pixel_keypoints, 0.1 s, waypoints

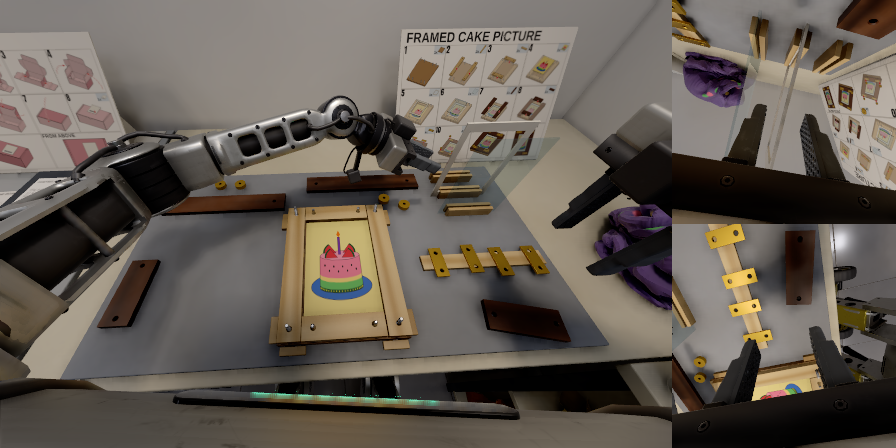R 270 18 241, 0 60 80, 5 80 -60, 48. L 187 -128 450, 90 21 39, -7 -80 60, 34. Base. Head 2 53. Camera 407, 0 -60 -80

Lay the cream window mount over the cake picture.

R888376498 L546371505590388502598414506 B500500499 E500500
